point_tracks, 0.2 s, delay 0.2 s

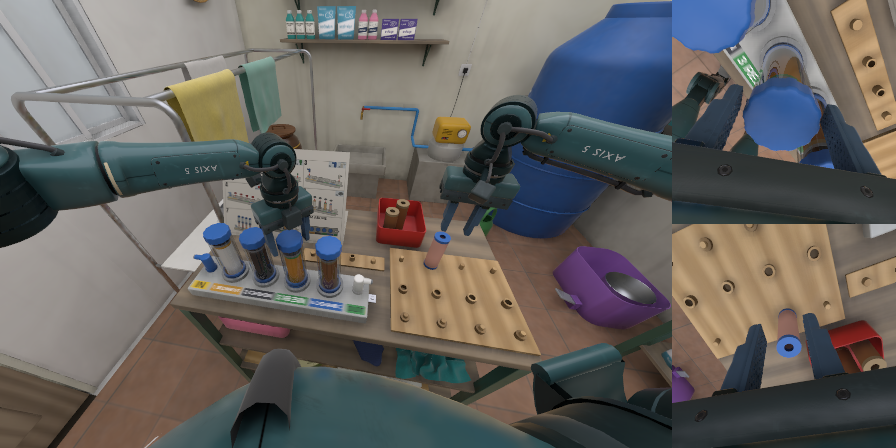R 251 5 467, -1 75 66, -96 -20 21, 34. L -105 41 512, 0 74 67, 80 -40 45, 71. Base. Head -13 42. Camera 561, 0 -74 -67
0: (480.9, 174.1, 0.388)
1: (469.6, 228.1, 0.462)
2: (441.8, 222.9, 0.473)
10: (280.8, 198.1, 0.432)
11: (306.2, 232.7, 0.533)
12: (270.8, 250.2, 0.492)
base: (0.000, 0.000, 0.000)
head: (-0.224, 0.733)

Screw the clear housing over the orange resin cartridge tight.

0: (480.8, 174.2, 0.388)
1: (469.5, 228.1, 0.462)
2: (441.7, 223.0, 0.473)
10: (281.0, 197.8, 0.432)
11: (295.4, 234.5, 0.527)
12: (283.0, 247.6, 0.496)
